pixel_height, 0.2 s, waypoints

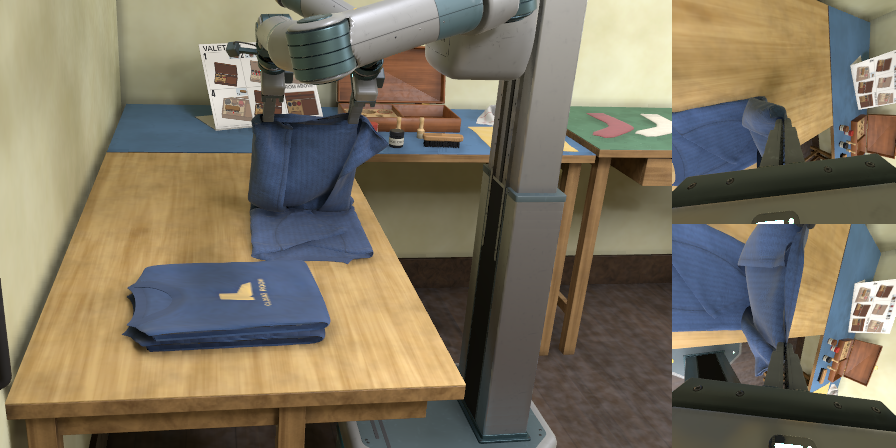R 63 440 1787, -9 78 62, -11 -63 77, 3. L -132 439 1759, -9 80 59, -11 -60 80, 4. Base. Camera 710, 2 37 93, 100 -5 0

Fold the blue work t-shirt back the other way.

R350107279512500501497 L267105281509500501496 B500500500
